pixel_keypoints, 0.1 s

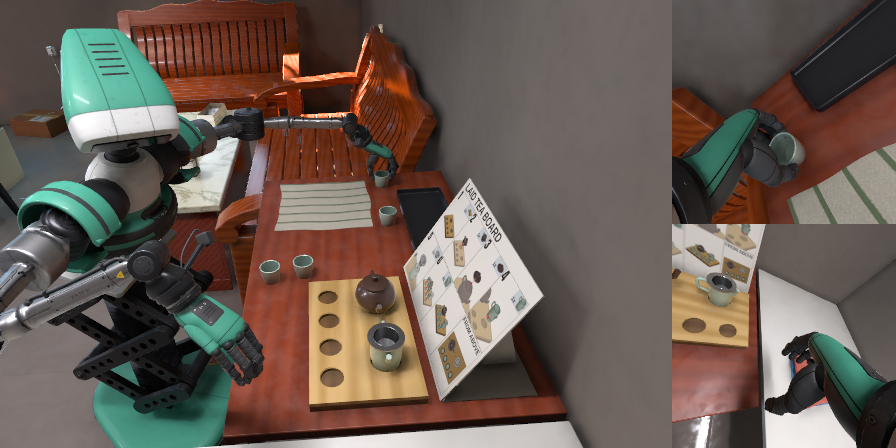R -173 227 799, 6 81 59, 89 22 -39, 74, tips 15 2 125, 21 91 126, 4 91 125, -12 92 121, -27 93 108. L 159 -166 1642, 4 83 55, -100 6 -3, 44, tips 15 -19 124, 21 -77 125, 4 -78 125, -12 -74 122, -28 -76 109. Base. Camera 803, -4 -84 -55

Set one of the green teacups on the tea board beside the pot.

R384623500378685499420710501t500500500i500500500m500501500r500500500l500500500 L545375492537423492551421492t501487498i499510499m500505499r500502500l500502500 B500500500
